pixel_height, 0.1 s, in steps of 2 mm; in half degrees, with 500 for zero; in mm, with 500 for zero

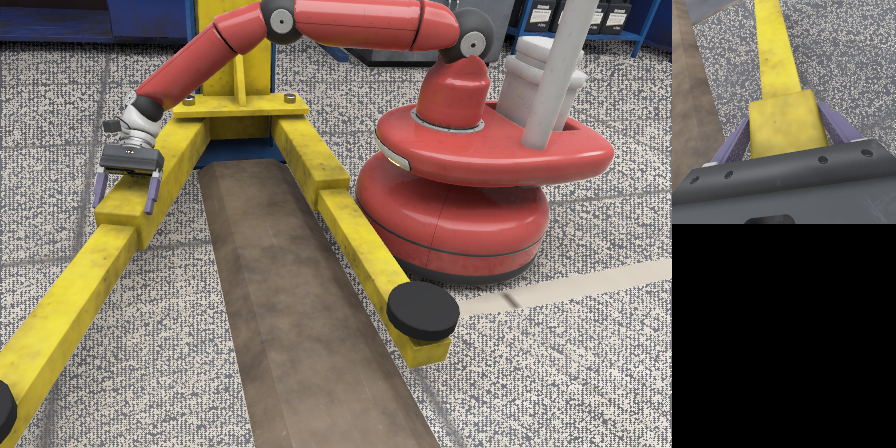R -375 529 815, -1 65 -76, -100 0 2, 90. Camera 686, 5 55 84, 100 -9 0

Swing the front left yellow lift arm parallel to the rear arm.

R141206078500491500490
